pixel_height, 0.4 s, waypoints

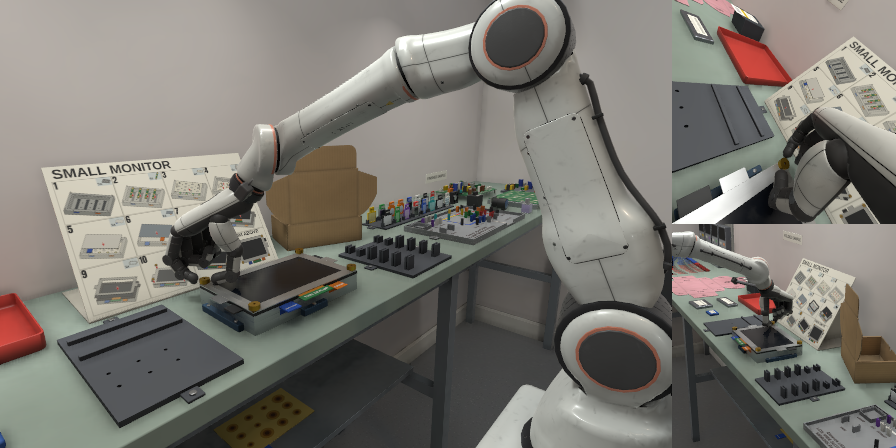R -255 298 713, -4 100 2, -99 -4 14, 12, tips 24 43 154, 25 91 157, 9 62 105, -14 57 94, -30 56 85. Base. Camera 339, 0 25 97, 100 2 0

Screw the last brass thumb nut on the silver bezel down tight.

R204283041499443501501t500500501i500500500m500500500l500500500 B500500500
